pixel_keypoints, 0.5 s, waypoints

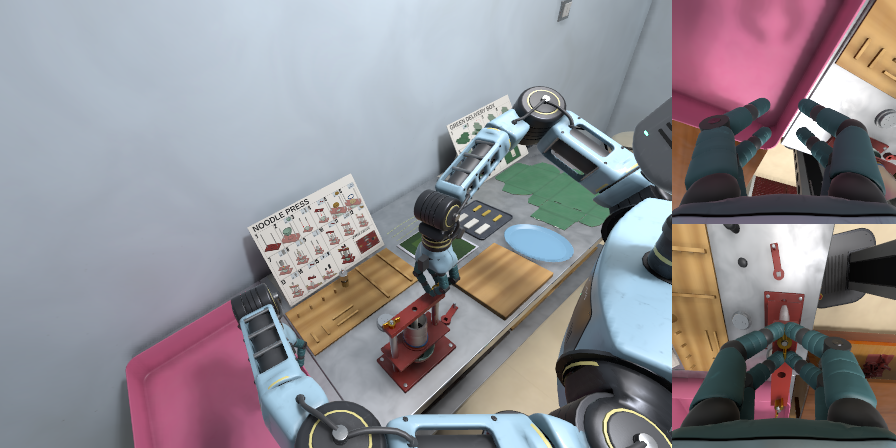R 234 144 744, 17 78 60, 62 39 -68, 0, tips 19 -6 130, 19 7 130, -19 7 130, -19 -6 130. L -108 321 705, 17 77 61, 49 -60 63, 28, tips 18 22 131, 19 -22 131, -19 -23 131, -19 23 131. Base. Camera 832, -17 -78 -61

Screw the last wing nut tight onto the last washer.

R599534498599586498596594500t500531476i500456458m500457458r500542459 L435668499458696502444729496t500500500i500500500m500500500r500500500 B500500500
